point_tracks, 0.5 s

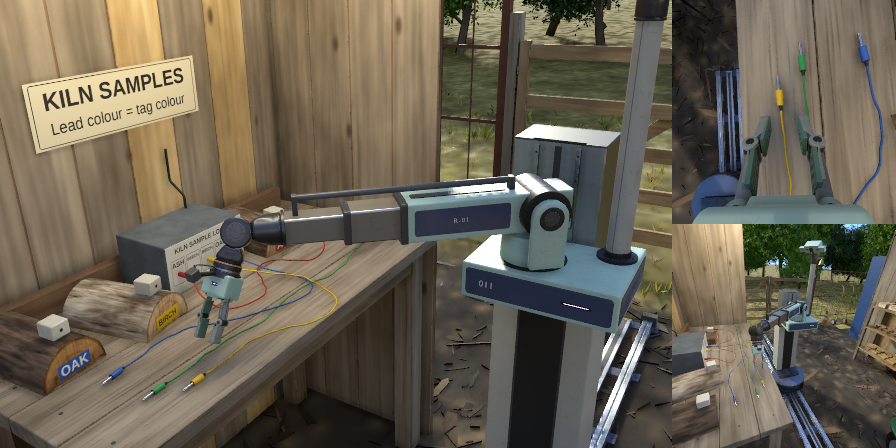R -277 238 1390, -26 96 -5, -81 -19 55, 34. Base. Camera 1680, -4 -93 -37
0: (222.6, 279.3, 1.396)
1: (216.3, 336.4, 1.375)
2: (198.9, 329.3, 1.405)
base: (0.000, 0.000, 0.000)

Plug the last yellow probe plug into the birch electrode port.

0: (218.9, 286.1, 1.393)
1: (214.6, 343.6, 1.371)
2: (195.9, 337.1, 1.397)
